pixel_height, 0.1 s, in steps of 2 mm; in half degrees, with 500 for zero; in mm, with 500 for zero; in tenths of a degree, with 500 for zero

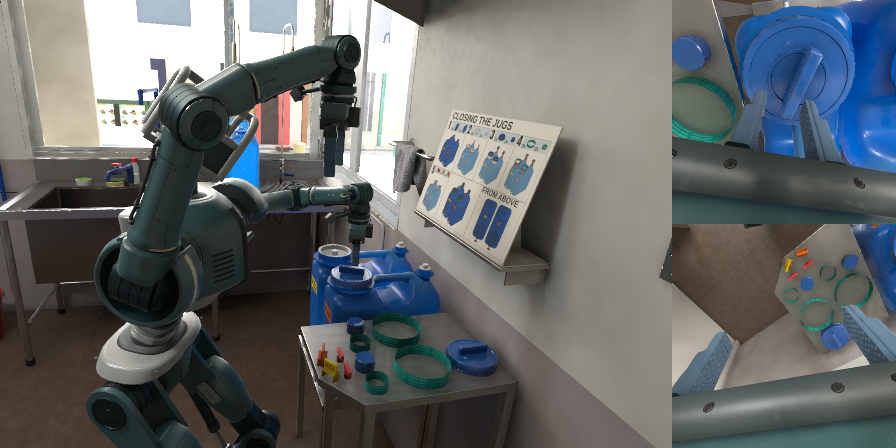R 6 165 864, 0 100 0, 14 0 99, 110. L 89 522 1227, 1 100 0, 8 -1 100, 34. Base. Camera 1482, 2 32 95, 100 -6 0

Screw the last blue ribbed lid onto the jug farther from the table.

R334164658 L360265478498451509500 B500500500
